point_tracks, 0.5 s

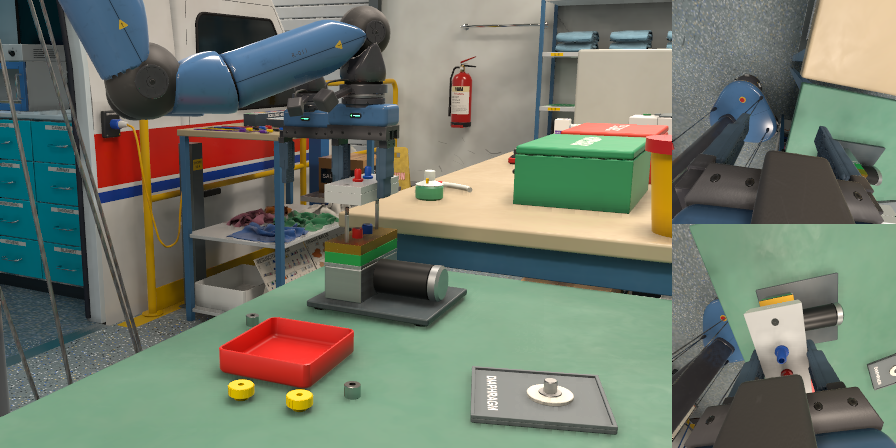R 40 -54 1132, 0 98 20, 88 9 -46, 58. L -42 -84 1378, 0 98 20, 88 9 -46, 94. Base. Camera 347, 0 -98 -20
0: (362.4, 105.0, 1.107)
1: (338.7, 184.7, 1.150)
2: (385.8, 188.5, 1.114)
10: (311.4, 109.9, 1.354)
11: (339.8, 179.0, 1.352)
12: (285.0, 174.8, 1.404)
base: (0.000, 0.000, 0.000)

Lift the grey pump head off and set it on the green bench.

0: (384.3, 99.9, 1.039)
1: (365.4, 184.4, 1.086)
2: (401.8, 189.6, 1.040)
10: (321.3, 105.0, 1.295)
11: (347.3, 176.9, 1.297)
12: (296.7, 173.1, 1.343)
